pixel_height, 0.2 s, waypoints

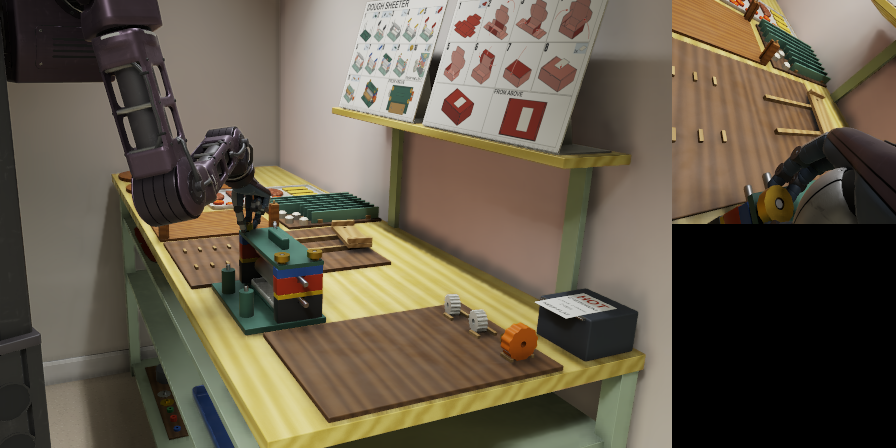R -173 349 1264, 0 100 0, 39 0 92, 19, tips 10 23 104, 21 55 105, 5 55 104, -8 35 48, -18 35 43. Base. Camera 486, 1 26 97, 100 -3 0

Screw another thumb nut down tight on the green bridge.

R245224138500512499486t509524491i498488496m501490496r500500500l501499500 B500500500
